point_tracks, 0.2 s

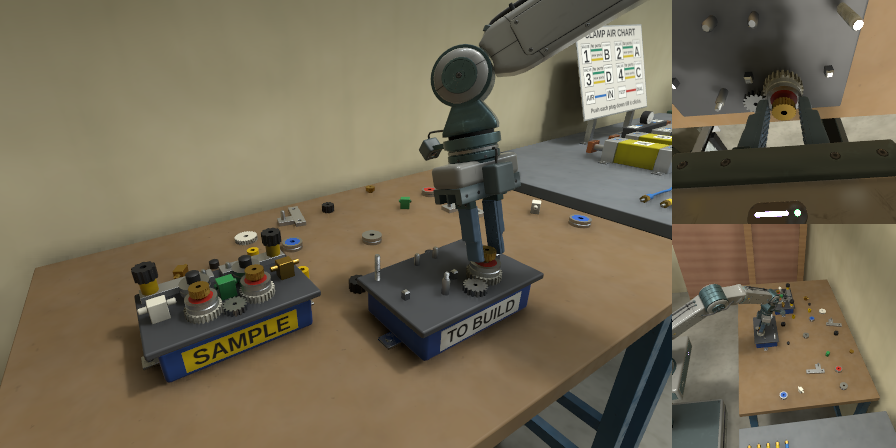R 202 33 513, 19 97 17, 86 -25 45, 30. Base. Camera 359, -5 -91 -42
0: (473.1, 159.3, 0.493)
1: (471.6, 252.7, 0.502)
2: (496.8, 242.5, 0.524)
base: (0.000, 0.000, 0.000)

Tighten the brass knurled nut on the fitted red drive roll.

0: (482.2, 159.1, 0.474)
1: (477.5, 254.1, 0.495)
2: (492.3, 240.2, 0.529)
